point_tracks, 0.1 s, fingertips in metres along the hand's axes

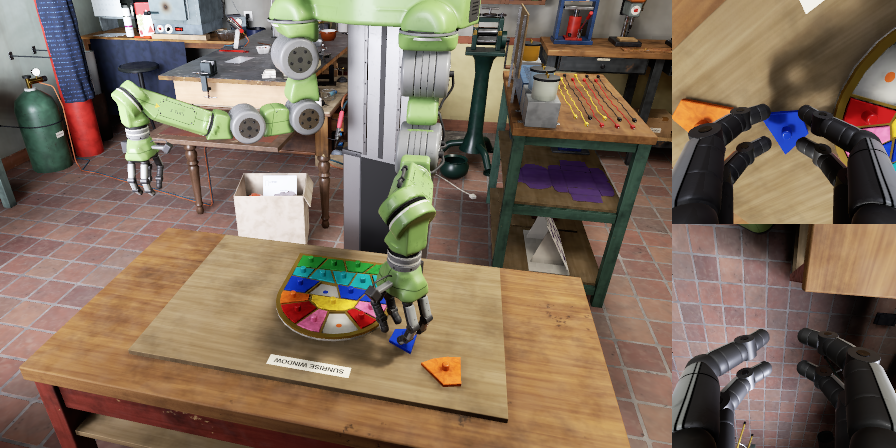R -527 -104 1439, 1 87 49, -14 49 -86, 26, tips 18 -21 146, 18 21 147, -18 21 146, -18 -21 146. L 122 199 979, 1 87 50, -66 -37 66, 26, tips 18 21 147, 18 -21 147, -18 -20 147, -18 21 146. Base. Camera 716, -1 -87 -49
0: (140.0, 146.1, 1.381)
1: (152.1, 182.9, 1.459)
2: (144.6, 189.9, 1.420)
3 thumb: (0.018, -0.021, 0.146)
4 index: (0.018, 0.021, 0.147)
5 middle: (-0.018, 0.021, 0.146)
6 ring: (-0.018, -0.021, 0.146)
10: (401.8, 275.5, 0.920)
11: (389.8, 320.7, 0.994)
12: (407.3, 332.6, 0.964)
13 thumb: (0.018, 0.021, 0.147)
14 index: (0.018, -0.021, 0.147)
15 middle: (-0.018, -0.020, 0.147)
16 ring: (-0.018, 0.021, 0.146)
base: (0.000, 0.000, 0.000)

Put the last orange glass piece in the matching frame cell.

0: (140.1, 146.1, 1.380)
1: (152.2, 182.9, 1.459)
2: (144.6, 189.9, 1.419)
3 thumb: (0.018, -0.022, 0.146)
4 index: (0.018, 0.022, 0.147)
5 middle: (-0.018, 0.020, 0.146)
10: (430.7, 284.3, 0.896)
11: (415.6, 331.1, 0.968)
12: (436.2, 342.2, 0.941)
13 thumb: (0.018, 0.021, 0.146)
15 middle: (-0.018, -0.020, 0.146)
